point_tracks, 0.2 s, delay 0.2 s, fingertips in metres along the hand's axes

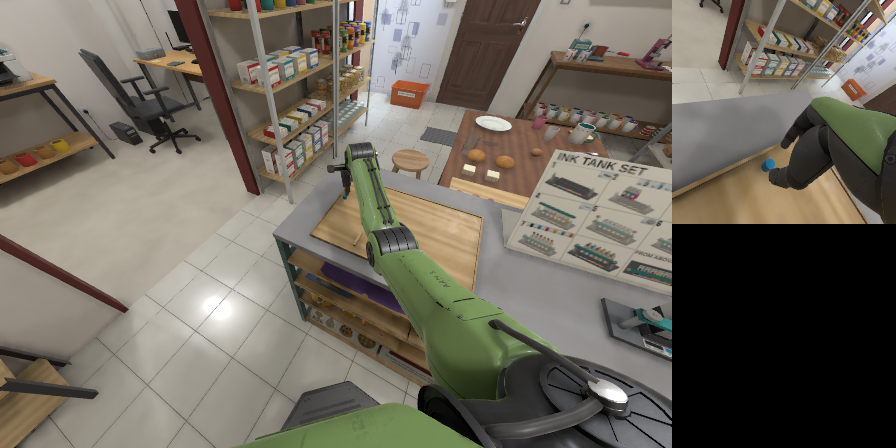R 36 -132 822, 0 66 75, -14 -74 66, 19, tips 15 23 125, 15 71 126, 6 43 74, -10 40 66. Base. Camera 584, 0 -66 -75
0: (346.0, 158.3, 0.732)
1: (345.7, 190.5, 0.809)
2: (343.9, 183.7, 0.835)
3 thumb: (0.015, 0.023, 0.125)
4 index: (0.015, 0.071, 0.126)
5 middle: (0.006, 0.043, 0.074)
6 ring: (-0.010, 0.040, 0.066)
base: (0.000, 0.000, 0.000)

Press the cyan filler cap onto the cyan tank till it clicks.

0: (345.6, 164.5, 0.748)
1: (344.9, 194.0, 0.831)
2: (343.9, 190.0, 0.846)
3 thumb: (0.015, 0.036, 0.125)
4 index: (0.016, 0.057, 0.126)
base: (0.000, 0.000, 0.001)
